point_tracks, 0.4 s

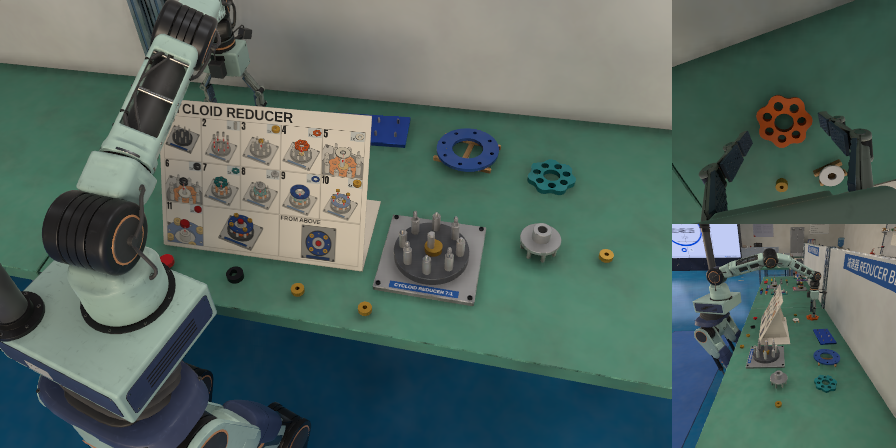R -237 -272 1610, 9 67 73, 95 17 -26, 112. Base. Camera 1024, -8 -67 -74
0: (226.3, 67.6, 1.522)
1: (211.8, 106.5, 1.628)
2: (261.7, 113.1, 1.593)
base: (0.000, 0.000, 0.000)

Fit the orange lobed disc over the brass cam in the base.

0: (228.9, 76.7, 1.538)
1: (215.4, 114.5, 1.643)
2: (262.3, 121.1, 1.610)
